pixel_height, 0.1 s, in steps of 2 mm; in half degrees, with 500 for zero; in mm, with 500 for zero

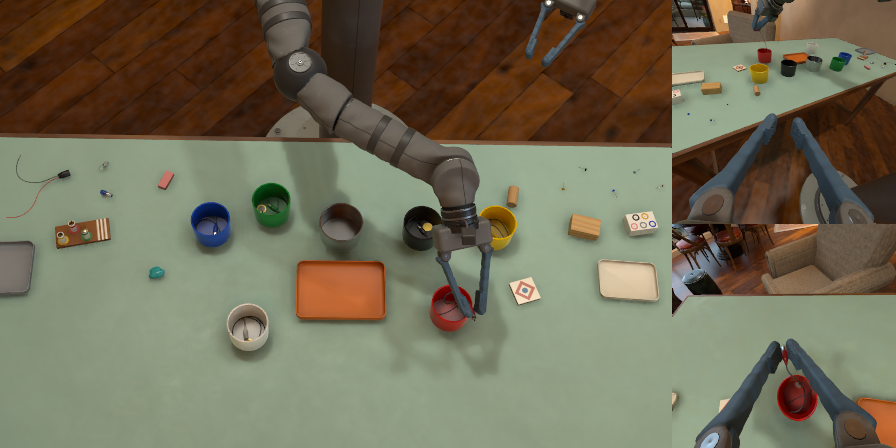R 293 1468 621, 19 62 -76, -97 0 -24, 8. L 483 1479 1219, -50 42 -76, -82 5 57, 23. Camera 2422, 3 88 47, 100 -3 0

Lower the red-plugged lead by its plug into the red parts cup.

R460307466501500500498 L538055472
